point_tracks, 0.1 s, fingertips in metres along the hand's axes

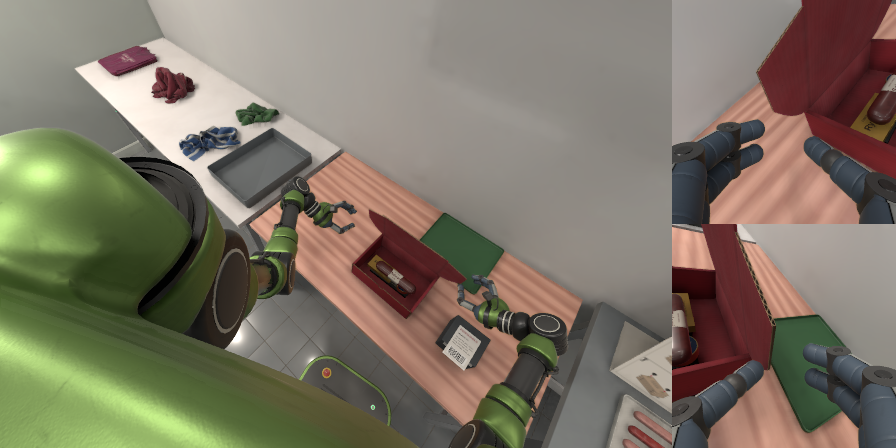R 427 194 845, -12 -49 87, 85 -50 -16, 33, tips 0 -26 145, 12 24 147, -12 25 146. L 56 -21 985, 87 10 48, -2 99 -16, 33, tips 0 26 145, 12 -25 147, -12 -25 147. Base. Camera 1005, 0 -55 -84
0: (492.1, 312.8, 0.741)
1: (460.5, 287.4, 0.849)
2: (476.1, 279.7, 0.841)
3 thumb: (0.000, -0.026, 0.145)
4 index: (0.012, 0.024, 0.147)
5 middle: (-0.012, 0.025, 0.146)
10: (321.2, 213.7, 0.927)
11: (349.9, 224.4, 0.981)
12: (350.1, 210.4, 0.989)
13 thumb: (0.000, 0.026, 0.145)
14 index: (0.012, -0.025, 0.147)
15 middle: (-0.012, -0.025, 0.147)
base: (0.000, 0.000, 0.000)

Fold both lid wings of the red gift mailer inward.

0: (482.7, 310.8, 0.750)
1: (455.7, 284.0, 0.857)
2: (468.9, 277.8, 0.846)
3 thumb: (0.000, -0.023, 0.145)
4 index: (0.012, 0.018, 0.147)
5 middle: (-0.012, 0.020, 0.146)
10: (331.6, 212.3, 0.936)
11: (359.7, 223.1, 0.986)
12: (360.9, 211.4, 0.990)
13 thumb: (0.000, 0.021, 0.145)
14 index: (0.012, -0.020, 0.147)
15 middle: (-0.012, -0.020, 0.147)
